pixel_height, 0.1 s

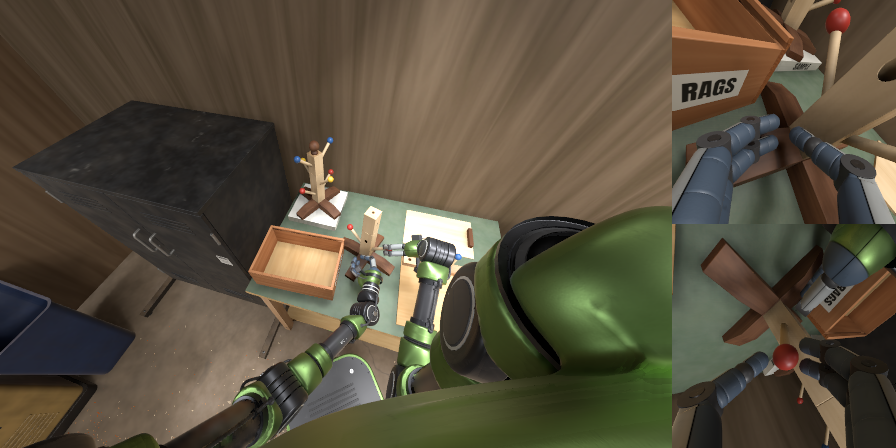R 204 724 430, -58 70 43, -81 -42 -41, 30, tips 0 -24 145, 12 23 146, -12 22 146. L 97 820 432, -23 40 89, 79 -45 41, 10, tips 0 14 145, 12 -13 147, -12 -13 147. Camera 882, 0 80 60, 100 0 0

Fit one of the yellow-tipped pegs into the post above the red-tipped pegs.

R390247157500500500507t500497501i500502500m500503500 L358260052499500499507t500500500i500500499m500486504
